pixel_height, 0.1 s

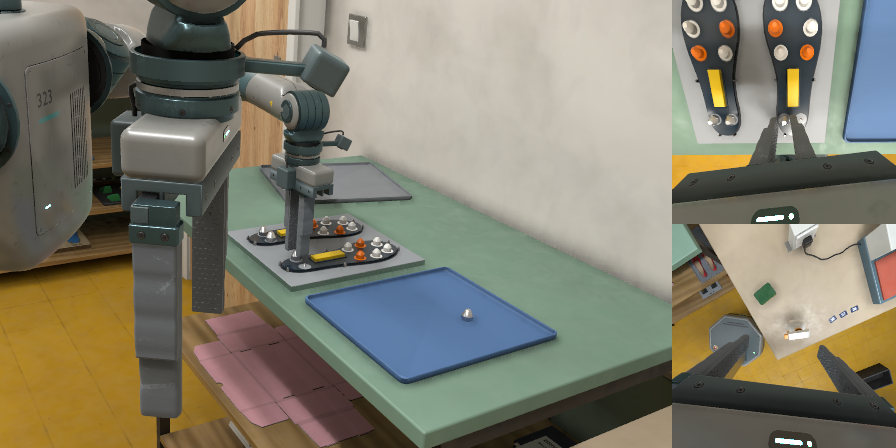R -85 274 470, 0 100 0, -5 0 -100, 128. L -35 550 1316, -1 100 0, 64 1 -77, 23. Base. Camera 595, 2 36 93, 100 -7 0

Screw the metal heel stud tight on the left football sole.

R187340321 L296245045500426500500 B500500500
